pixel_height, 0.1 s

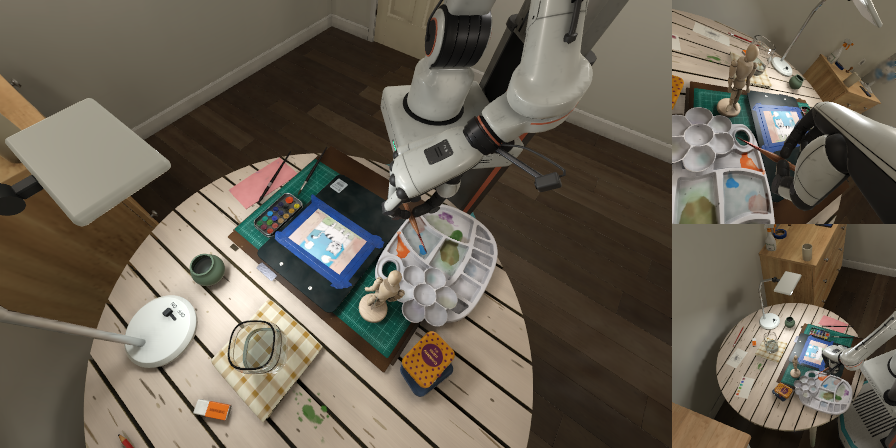R 153 489 306, -1 100 1, -99 -1 -15, 0, tips 24 51 155, 26 77 157, 9 63 91, -15 60 81, -31 58 74. Camera 596, 0 86 50, 100 0 0

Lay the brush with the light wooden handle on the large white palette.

R429226098499493498500t501505498i500495497m500500501r500500500l501500500
